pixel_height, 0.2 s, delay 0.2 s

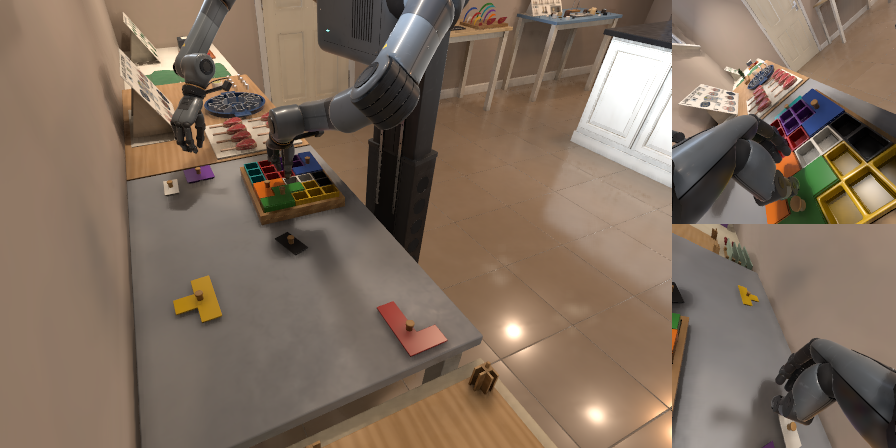R -411 510 1050, 0 100 0, -35 0 -93, 15, tips 16 31 123, 25 62 125, 6 62 125, -13 40 67. L -149 562 999, -2 100 2, 37 3 -93, 31, tips 17 -23 123, 26 -71 125, 6 -71 125, -13 -40 67. Base. Camera 674, 0 61 80, 100 0 0

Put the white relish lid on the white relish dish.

R195145163t500500500i500500500m500501500r500500500 L263190112499446500501t500501500i500501500m500500500r500500499 B500500500
